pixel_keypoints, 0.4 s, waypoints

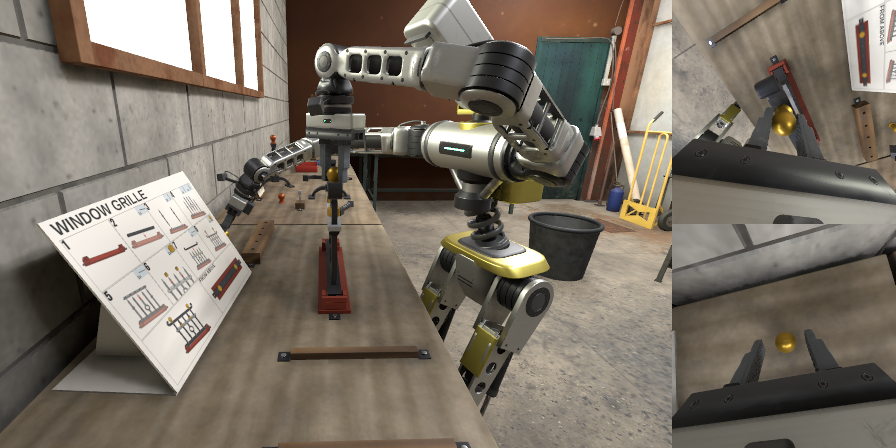R -347 10 1136, -53 81 24, -4 -30 95, 56. L -3 -97 731, -1 95 30, -80 -19 56, 30. Base. Camera 408, 1 -95 -30

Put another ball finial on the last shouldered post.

R405469507384521507390510507 L498334500490425496506428504 B500500500
